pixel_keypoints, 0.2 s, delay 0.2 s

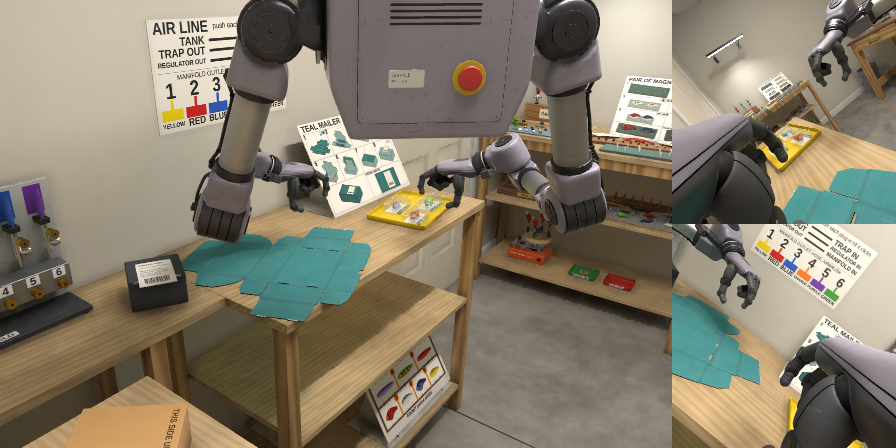R 258 -66 1462, -34 80 49, -79 -53 31, 40, tips 15 9 117, 24 84 119, 5 43 74, -11 40 66, -27 38 59. L -60 -58 1442, 33 78 53, -72 57 -39, 40, tips 15 -9 117, 24 -84 119, 5 -44 75, -11 -40 66, -27 -38 59. Base. Camera 638, 0 -93 -38

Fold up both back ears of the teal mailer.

R618401500607468501589453499t500500500i501500500m500500500r500500500l500500501 L458406500468474501483456499t500500500i501500500m500500500r500500500l500500501 B529430649
